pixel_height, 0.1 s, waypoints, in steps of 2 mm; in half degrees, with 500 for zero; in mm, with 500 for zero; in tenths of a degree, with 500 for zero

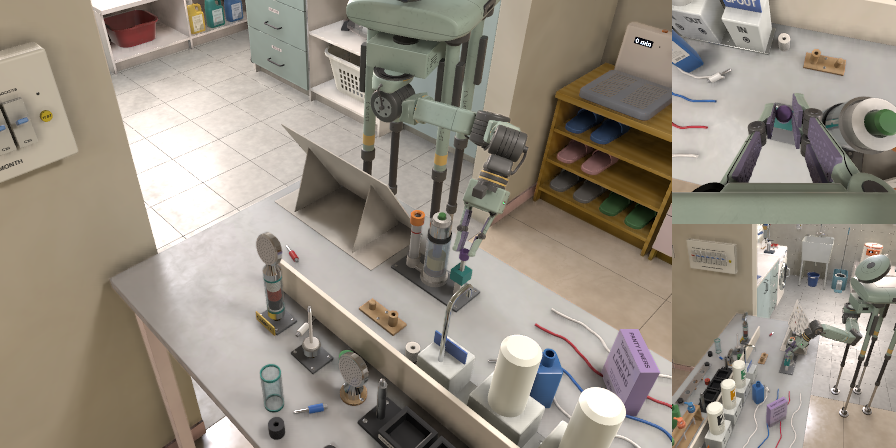R 288 904 1016, -35 80 -49, -82 0 58, 21. Base. Camera 1944, -1 64 77, 100 1 0

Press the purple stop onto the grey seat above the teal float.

R466245521499500500512 B500500500
